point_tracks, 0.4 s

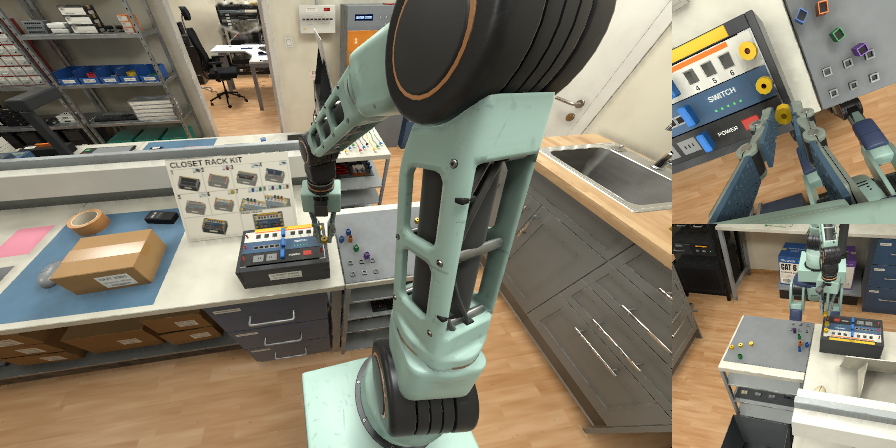R -36 35 670, 0 69 72, 100 -1 1, 19. Base. Camera 676, 0 -69 -72
0: (321.3, 204.6, 0.583)
1: (316.6, 234.7, 0.669)
2: (329.6, 234.6, 0.670)
base: (0.000, 0.000, 0.000)

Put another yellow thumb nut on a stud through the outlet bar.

0: (317.0, 210.6, 0.583)
1: (315.7, 240.2, 0.669)
2: (322.4, 239.5, 0.671)
